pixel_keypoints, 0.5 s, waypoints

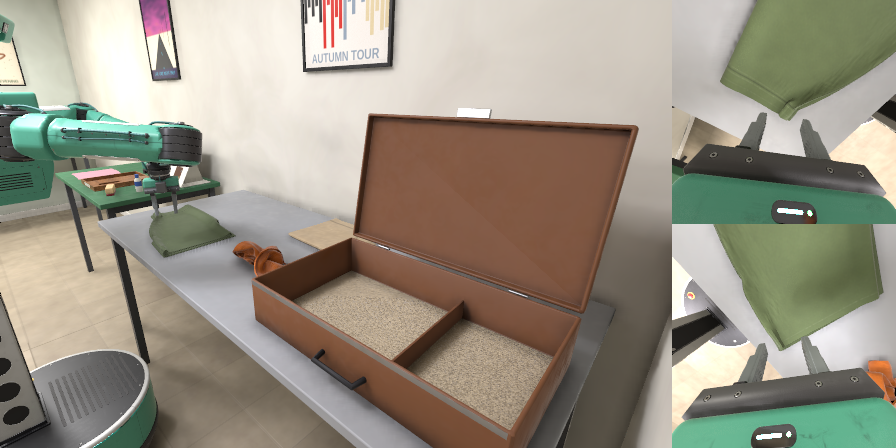R -609 -47 1300, 1 94 34, 93 -13 34, 51. L -783 -162 1614, 1 94 35, -36 33 -87, 50. Base. Camera 1345, -1 -94 -35

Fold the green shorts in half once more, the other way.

R332400529326450536348448520 L327384494328427489337421500 B500500500
